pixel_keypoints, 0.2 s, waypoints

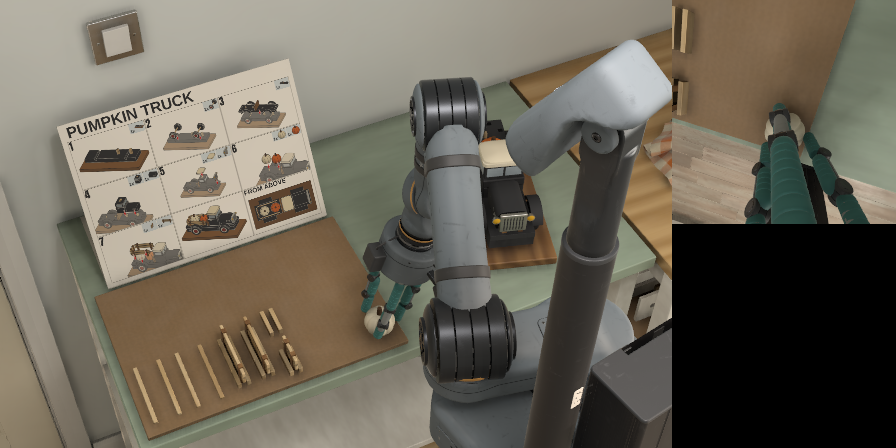R 77 154 1870, -23 68 70, 15 -69 71, 49. Base. Camera 1519, -2 -68 -73

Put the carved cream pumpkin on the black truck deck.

R566536494544626497548590492 B500500500
